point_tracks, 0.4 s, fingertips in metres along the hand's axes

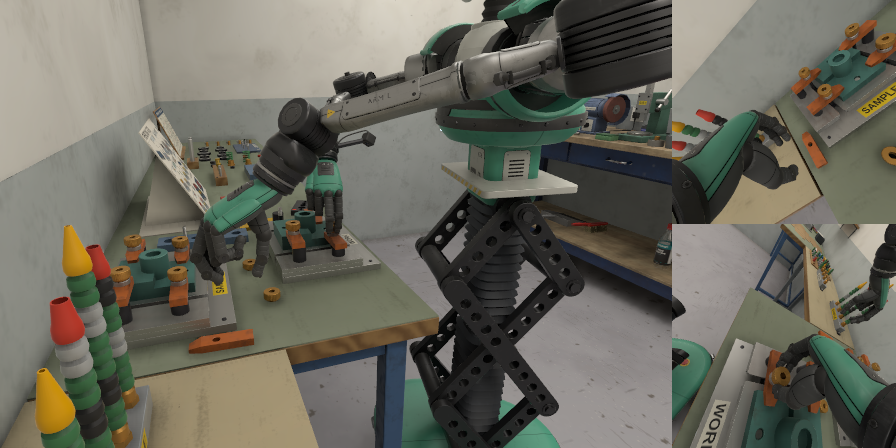R -7 2 885, 0 94 34, 6 34 -94, 23, tips 14 28 124, 24 65 125, 6 66 125, -10 42 56, -22 41 51. L -138 65 578, 1 94 33, 97 -8 22, 38, tips 15 -20 124, 24 -73 125, 6 -73 125, -10 -40 66, -22 -39 59. Base. Camera 381, -1 -94 -33
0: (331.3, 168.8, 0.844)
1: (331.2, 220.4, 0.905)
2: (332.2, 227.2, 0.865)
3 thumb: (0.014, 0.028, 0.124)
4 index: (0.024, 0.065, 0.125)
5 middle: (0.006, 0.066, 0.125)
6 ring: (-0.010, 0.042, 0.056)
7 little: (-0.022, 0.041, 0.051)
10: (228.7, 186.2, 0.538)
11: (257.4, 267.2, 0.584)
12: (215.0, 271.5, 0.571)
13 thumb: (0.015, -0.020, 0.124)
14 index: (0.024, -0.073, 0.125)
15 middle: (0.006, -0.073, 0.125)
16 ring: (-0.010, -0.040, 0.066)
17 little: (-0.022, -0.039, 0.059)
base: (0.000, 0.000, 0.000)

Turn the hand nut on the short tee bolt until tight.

0: (330.5, 169.0, 0.844)
1: (335.4, 222.1, 0.895)
2: (327.4, 225.7, 0.874)
3 thumb: (0.016, 0.039, 0.122)
4 index: (0.023, 0.060, 0.124)
5 middle: (0.006, 0.062, 0.123)
6 ring: (-0.011, 0.042, 0.056)
7 little: (-0.021, 0.041, 0.051)
10: (228.5, 186.4, 0.538)
11: (257.2, 267.4, 0.584)
12: (214.8, 271.7, 0.571)
15 middle: (0.006, -0.074, 0.125)
16 ring: (-0.010, -0.040, 0.067)
17 little: (-0.021, -0.039, 0.059)
